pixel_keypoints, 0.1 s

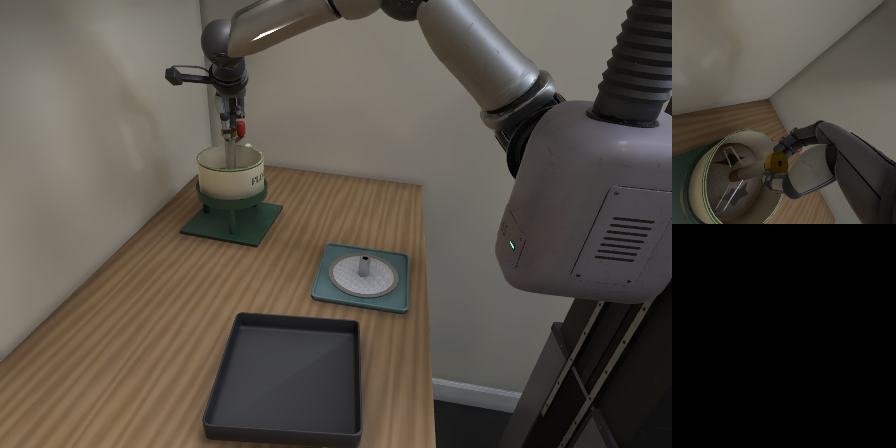R -211 -182 831, -6 85 52, -13 -52 84, 25, tips 14 19 104, 20 56 105, 5 56 105, -8 34 53. Base. Camera 1359, 7 -85 -52

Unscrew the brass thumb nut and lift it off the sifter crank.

R389266499398363512389358487t499509498i499497500m500497499r500500498 B500500500
